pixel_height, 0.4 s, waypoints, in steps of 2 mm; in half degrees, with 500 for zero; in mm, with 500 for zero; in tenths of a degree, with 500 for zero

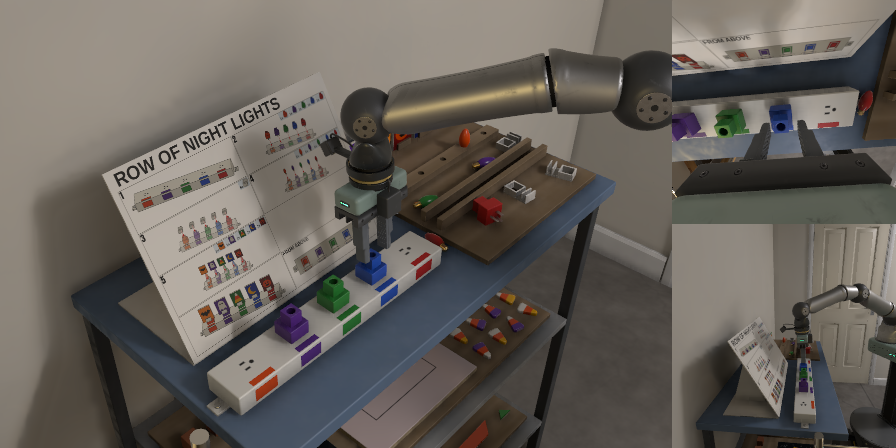R 55 751 928, 6 100 -5, 69 0 72, 38. Base. Camera 1703, 0 61 80, 100 0 0

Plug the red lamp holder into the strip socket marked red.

R400213491485507490503 B500500500
